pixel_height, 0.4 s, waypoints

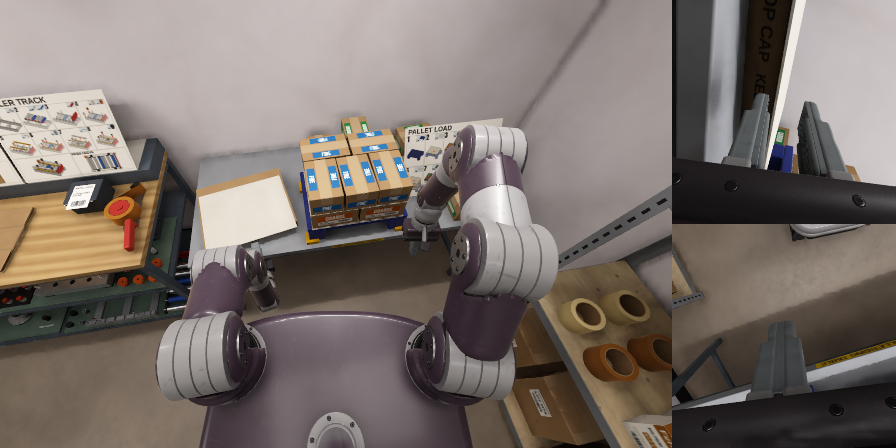R 241 765 380, 0 99 -17, -100 0 0, 0. L -304 940 473, -34 12 93, -4 -99 11, 28. Base. Head 0 58. Camera 998, 0 85 53, 100 0 0

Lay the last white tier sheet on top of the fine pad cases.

L253238049 B500500500 E499500
